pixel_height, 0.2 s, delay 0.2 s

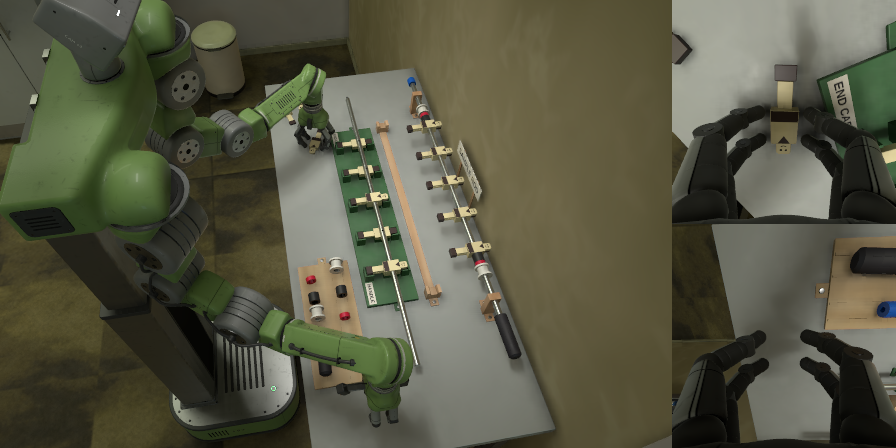R 79 1129 308, 0 100 -1, -16 1 99, 37, tips 19 -27 146, 18 26 146, -18 27 146, -18 -27 146. L -82 1216 1165, 0 100 0, 97 0 -25, 42, tips 18 29 147, 18 -29 146, -18 -29 146, -18 29 146. Base. Camera 1231, -1 82 57, 100 1 0

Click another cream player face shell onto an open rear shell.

R377400102500500500501t500500500i500500500m500500499r500501500 L314141014500500500481t500488497i500517496m500516496r500484496 B500500500
